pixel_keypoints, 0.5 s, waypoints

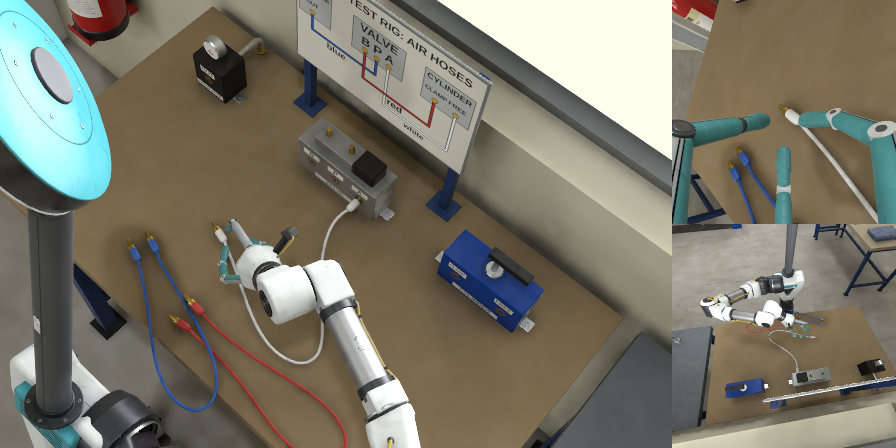R -196 31 1630, -39 -30 87, 30 85 43, 33, tips 0 -23 200, 20 12 199, -20 11 199. Base. Camera 1556, 3 -46 -89

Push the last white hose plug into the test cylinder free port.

R415563515390519515400549513t500501500i500500500m500500500 B500500500
